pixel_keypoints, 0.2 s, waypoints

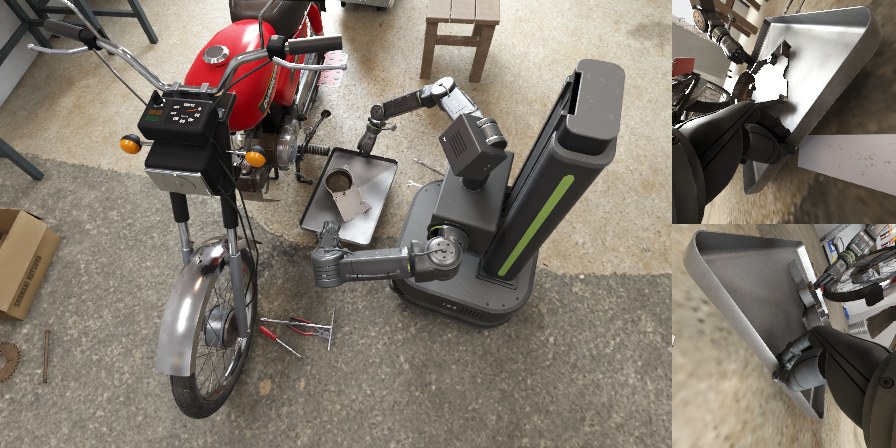R 126 -302 1842, -21 37 90, -34 84 -42, 0, tips 13 34 104, 20 43 104, 5 42 106, -9 36 47, -18 36 43. L -18 47 1667, -20 37 91, -35 84 -42, 0, tips 13 -35 104, 19 -44 105, 6 -44 105, -8 -36 47, -18 -35 42. Base. Camera 1551, -7 -47 -88

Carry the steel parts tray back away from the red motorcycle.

R535372498528393499527398499t508543465i493478486m497475480r501499501l500500500 L501499499494519499495512499t508455462i495523485m497525482r500500500l501501501 B480498513
